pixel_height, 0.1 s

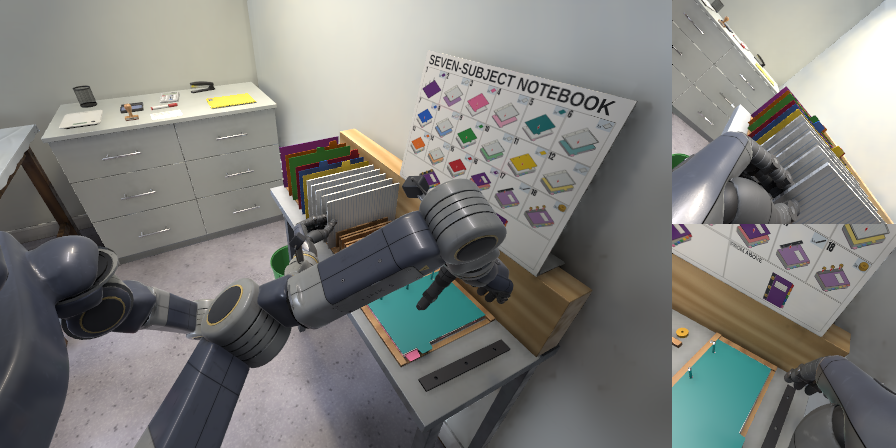R 185 414 368, -18 97 14, 89 10 43, 96, tips 15 -12 123, 21 106 124, 4 106 125, -13 107 122, -28 104 102. L -20 498 683, 71 0 71, 71 0 -71, 1, tips 15 -38 124, 21 -54 126, 4 -55 125, -12 -56 122, -28 -54 109. Base. Camera 594, 0 60 80, 100 1 0

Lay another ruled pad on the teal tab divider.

L329220098500500500499t505461478i498520489m500511494r501505498l500501500 B500500500
